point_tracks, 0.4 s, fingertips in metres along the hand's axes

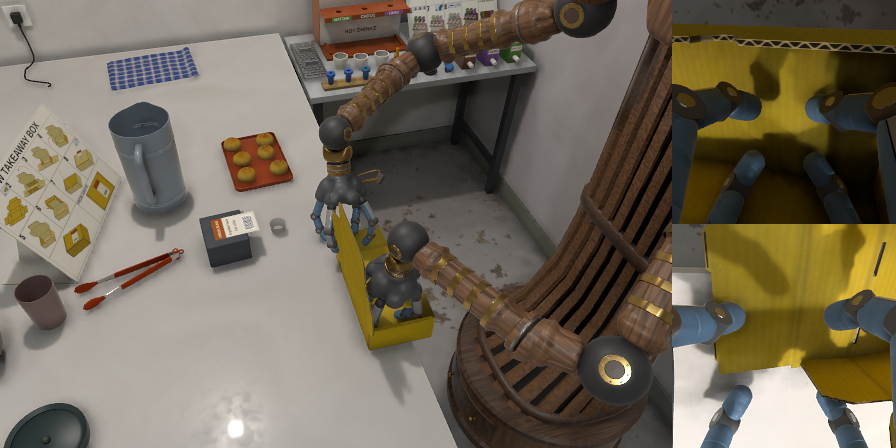R 25 35 1474, 9 91 40, -45 40 -80, 94, tips 0 -56 179, 57 0 179, 0 58 179, -57 0 179. L 115 193 1323, -9 56 82, 85 47 -22, 57, tips 0 38 178, 39 0 179, 0 -39 178, -42 -2 180. Base. Camera 1836, 0 -72 -69
0: (340.3, 193.8, 1.426)
1: (353.4, 227.4, 1.520)
2: (334.8, 245.3, 1.429)
3 thumb: (0.000, -0.056, 0.179)
4 index: (0.057, 0.000, 0.179)
5 middle: (0.000, 0.058, 0.179)
6 ring: (-0.057, 0.000, 0.179)
10: (392.3, 280.1, 1.225)
11: (397.6, 312.4, 1.315)
12: (369.4, 296.3, 1.332)
13 thumb: (0.000, 0.038, 0.178)
14 index: (0.039, 0.000, 0.179)
15 middle: (0.000, -0.039, 0.178)
16 ring: (-0.042, -0.002, 0.180)
base: (0.000, 0.000, 0.000)

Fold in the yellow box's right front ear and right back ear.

0: (360.4, 197.4, 1.410)
1: (371.8, 229.4, 1.508)
2: (354.2, 249.1, 1.419)
5 middle: (0.000, 0.057, 0.179)
10: (392.6, 285.0, 1.235)
11: (400.2, 317.6, 1.326)
12: (366.1, 297.3, 1.345)
13 thumb: (0.000, 0.055, 0.183)
14 index: (0.039, 0.000, 0.178)
16 ring: (-0.044, -0.003, 0.181)
